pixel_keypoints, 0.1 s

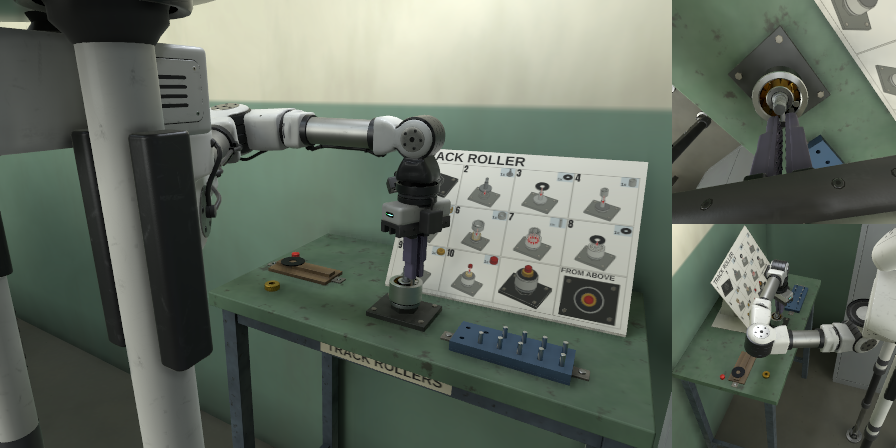R 133 78 770, 1 96 29, 84 -16 51, 6. Base. Camera 387, 0 -96 -29

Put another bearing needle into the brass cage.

R579470502572573504581570500
